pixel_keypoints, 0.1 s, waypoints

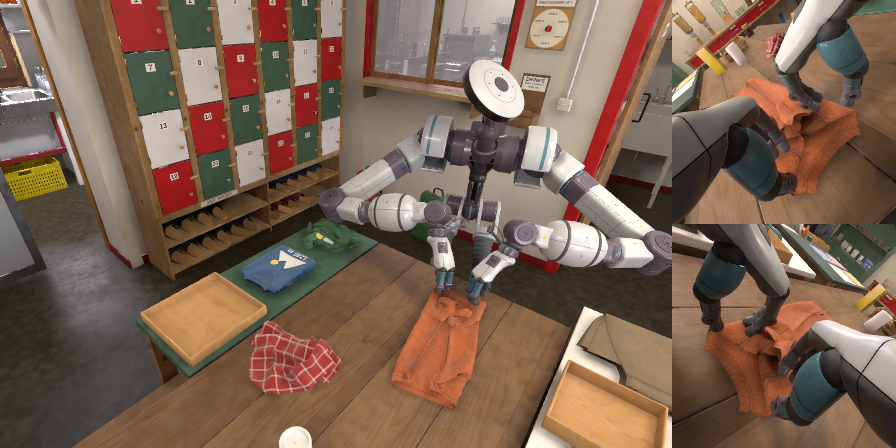R 369 211 1333, -2 86 51, -5 51 -86, 34, tips 21 31 153, 30 85 155, 5 85 155. L 486 243 1284, -1 86 51, 80 -30 52, 34, tips 21 -31 153, 29 -85 155, 6 -85 154. Base. Camera 902, 2 -86 -51

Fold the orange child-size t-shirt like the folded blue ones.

R608550507601582510605600504t500499500i500500500m500500500 L647568505643605503636612507t500500500i500500500m500500500 B500500500
